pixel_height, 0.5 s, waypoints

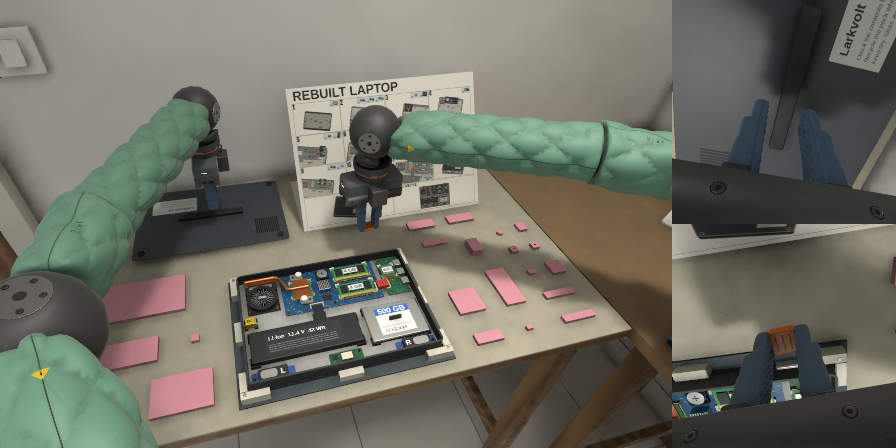R 70 572 649, 0 100 0, 95 0 33, 19. L -263 576 730, -3 100 0, -25 -1 97, 26. Camera 635, 1 66 75, 100 -1 0

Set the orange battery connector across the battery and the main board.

R331267077499506500492 L212198059
